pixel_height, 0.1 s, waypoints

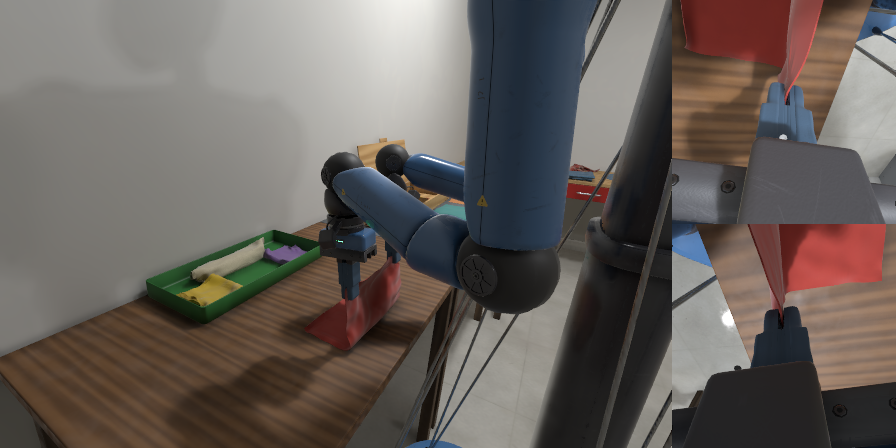R 151 333 764, 10 99 -7, -84 12 54, 3. L 42 333 593, 10 99 -6, 84 -12 -54, 2. Base. Camera 456, 1 32 95, 100 -4 0

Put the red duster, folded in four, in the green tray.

R390256120499500498502 L346290120498500498502 B500500500
